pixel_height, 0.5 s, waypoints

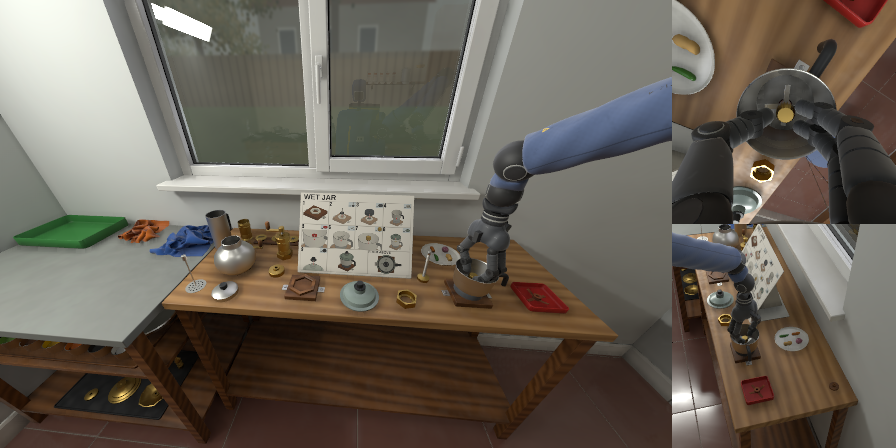R 433 477 541, 0 100 -1, 34 -1 -94, 27, tips 0 -25 176, 15 24 178, -15 24 178. Base. Camera 578, 0 49 87, 100 0 0

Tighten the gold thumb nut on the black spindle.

R473271101500385501501t500500500i500500500m500499499 B500500500
